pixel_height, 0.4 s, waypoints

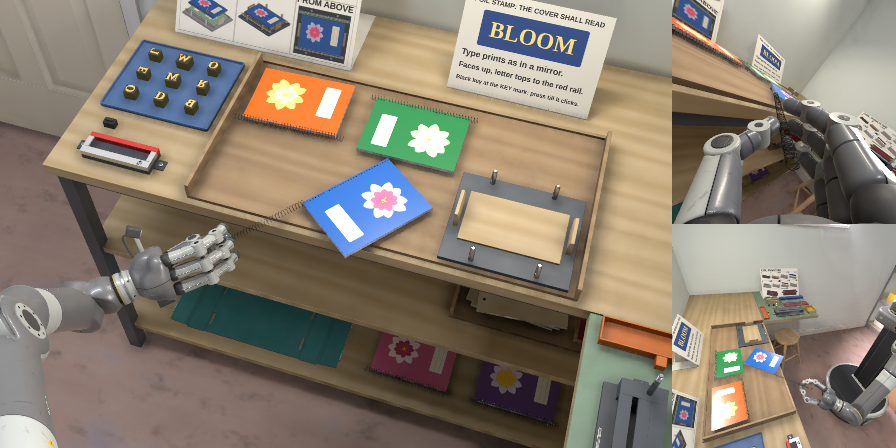R -223 1284 895, 90 -9 43, 32 -53 -78, 9, tips 0 -18 176, 30 7 177, 0 14 179, -30 5 176. Base. Camera 1303, -1 81 59, 100 1 0

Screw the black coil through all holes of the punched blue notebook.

R221243017501499499491t500505498i500500500m500492497r500500500 B500500500
